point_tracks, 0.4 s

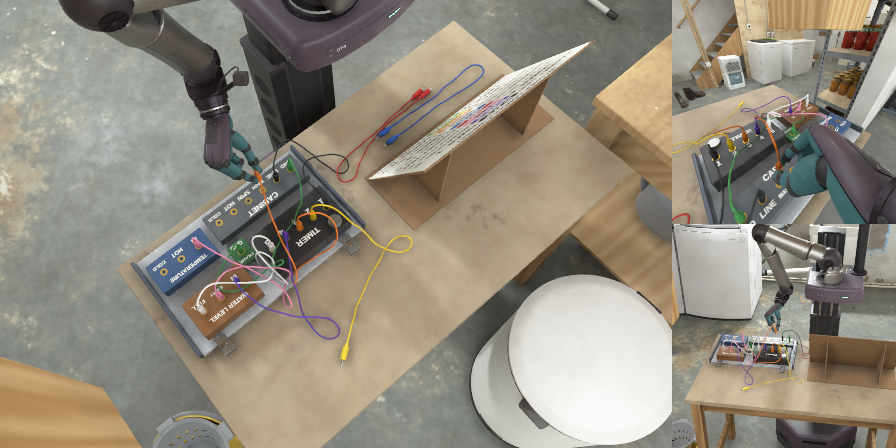R -164 -102 1194, 58 50 64, -33 87 -38, 0, tips 15 37 125, 16 58 127, 6 45 63, -10 43 56, -22 42 51. Base. Camera 1149, -5 -38 -92
0: (211.1, 137.2, 1.117)
1: (255.4, 168.4, 1.198)
2: (251.7, 176.7, 1.190)
3: (0.015, 0.037, 0.125)
4: (0.016, 0.058, 0.127)
5: (0.006, 0.045, 0.063)
6: (-0.010, 0.043, 0.056)
7: (-0.022, 0.042, 0.051)
base: (0.000, 0.000, 0.000)

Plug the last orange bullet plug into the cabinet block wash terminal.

0: (214.1, 143.0, 1.139)
1: (257.4, 173.6, 1.220)
2: (253.7, 181.7, 1.212)
3: (0.017, 0.048, 0.121)
4: (0.017, 0.047, 0.124)
5: (0.006, 0.044, 0.064)
6: (-0.010, 0.043, 0.057)
7: (-0.021, 0.041, 0.052)
